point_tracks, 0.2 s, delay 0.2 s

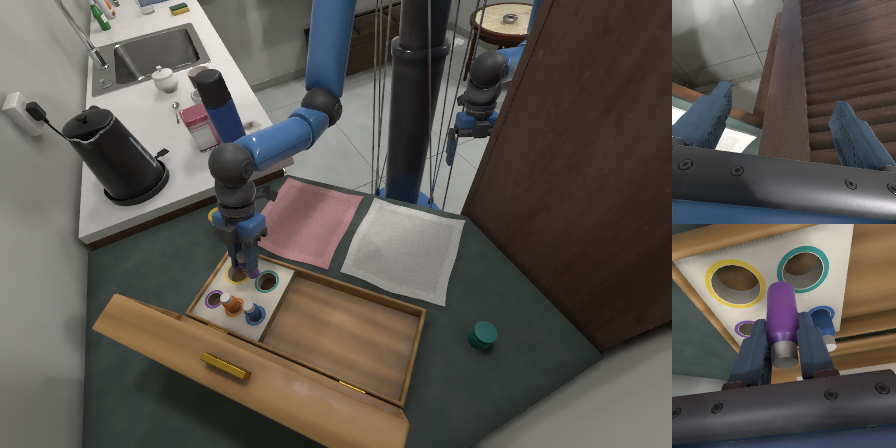R -196 83 660, -6 84 55, 92 26 -31, 28. L 363 -178 838, 8 78 62, 100 -3 -9, 94. Base. Camera 673, -9 -59 -80
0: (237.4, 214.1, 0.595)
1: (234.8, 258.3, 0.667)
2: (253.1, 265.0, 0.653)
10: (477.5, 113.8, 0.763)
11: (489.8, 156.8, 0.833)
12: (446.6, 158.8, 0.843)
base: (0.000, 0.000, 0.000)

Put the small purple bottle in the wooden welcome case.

0: (193.8, 237.5, 0.577)
1: (195.8, 279.3, 0.650)
2: (209.4, 287.1, 0.637)
10: (477.4, 113.8, 0.763)
11: (489.8, 156.8, 0.833)
12: (446.6, 158.8, 0.843)
